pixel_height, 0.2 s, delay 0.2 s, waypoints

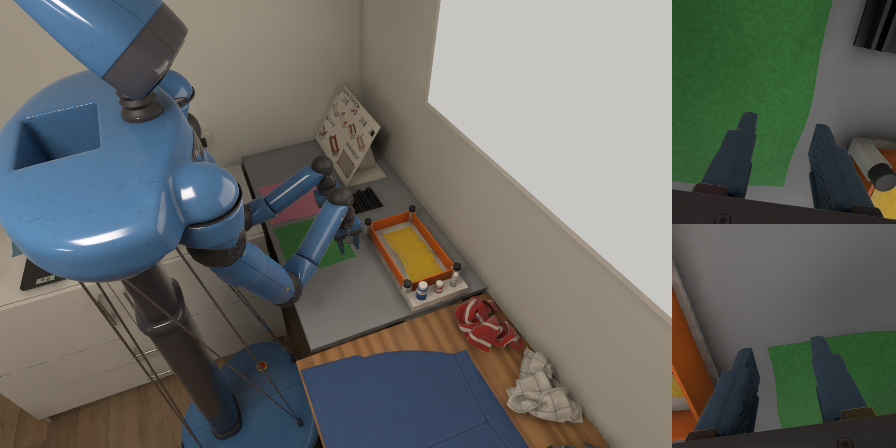R 4 1032 943, 10 99 3, -93 10 -34, 42. L -54 1033 1106, 10 99 3, 93 -10 34, 42. Base. Camera 1133, -3 70 71, 100 4 0

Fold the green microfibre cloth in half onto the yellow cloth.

R324245078498500505500 L310213078499500505500 B500500500
